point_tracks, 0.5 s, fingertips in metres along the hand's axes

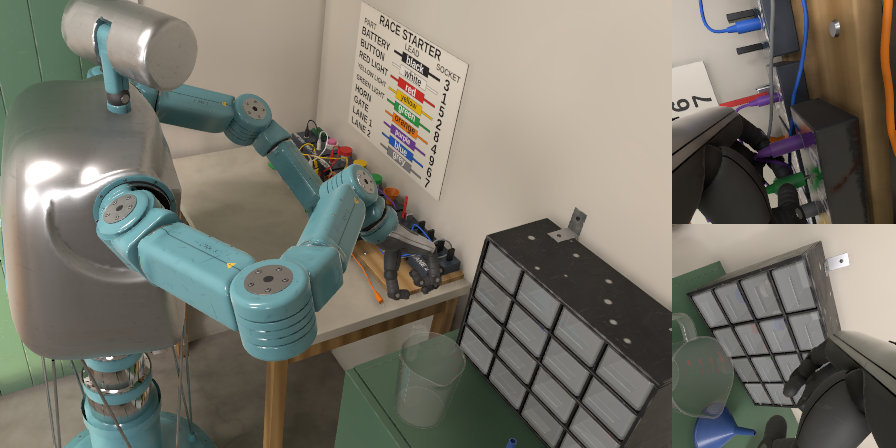R 133 123 1060, 14 98 14, 90 -18 41, 12, tips 17 28 107, 17 66 108, 7 43 74. L 48 -37 1679, -18 -8 98, -98 10 -17, 0, tips 17 -35 107, 19 -56 109, 7 -45 62. Base. Camera 994, 9 -81 -58
0: (407.1, 226.1, 1.043)
1: (407.8, 300.0, 1.054)
2: (424.2, 295.5, 1.067)
3 thumb: (0.017, 0.028, 0.107)
4 index: (0.017, 0.066, 0.108)
5 middle: (0.007, 0.043, 0.074)
10: (363.7, 211.8, 1.562)
11: (349.6, 209.2, 1.678)
12: (357.2, 208.4, 1.681)
13 thumb: (0.017, -0.035, 0.107)
14 index: (0.019, -0.056, 0.109)
15 middle: (0.007, -0.045, 0.062)
base: (0.000, 0.000, 0.000)

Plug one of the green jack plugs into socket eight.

0: (407.4, 226.1, 1.044)
1: (408.0, 299.9, 1.054)
2: (424.4, 295.4, 1.067)
4 index: (0.017, 0.067, 0.108)
10: (361.6, 217.1, 1.572)
11: (347.6, 214.2, 1.688)
12: (355.1, 213.4, 1.691)
13 thumb: (0.020, -0.051, 0.098)
14 index: (0.022, -0.040, 0.098)
